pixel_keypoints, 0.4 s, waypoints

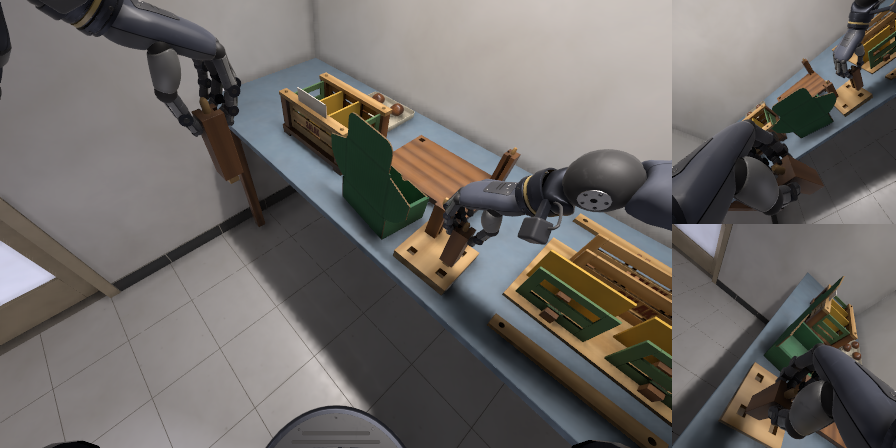R 230 17 545, 0 62 79, -68 -58 45, 25, tips 15 26 124, 21 65 126, 4 66 125, -12 58 122, -28 60 109. L -160 -136 383, 0 62 78, -75 51 -41, 25, tips 15 -25 124, 21 -65 126, 4 -65 125, -12 -59 122, -28 -61 109. Base. Head 0 52. Camera 608, 0 -62 -78

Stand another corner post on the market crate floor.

R677345484653440493639427481t501518495i499487496m500494498r500500500l500500500 L336176500364348508386335492t501483496i499510497m500507498r500500500l500499500 B500500500 E501500
